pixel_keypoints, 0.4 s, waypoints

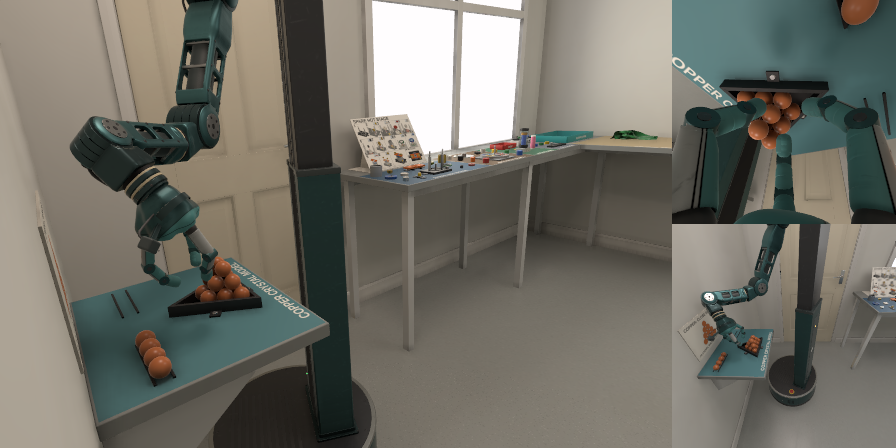R -250 80 689, 15 83 54, -91 -11 41, 43, tips 0 -30 152, 26 15 152, -26 15 152. Base. Camera 356, -6 -95 -29

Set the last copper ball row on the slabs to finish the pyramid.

R326494503353599470311598431t500500500i500500500m500500500 B500500500
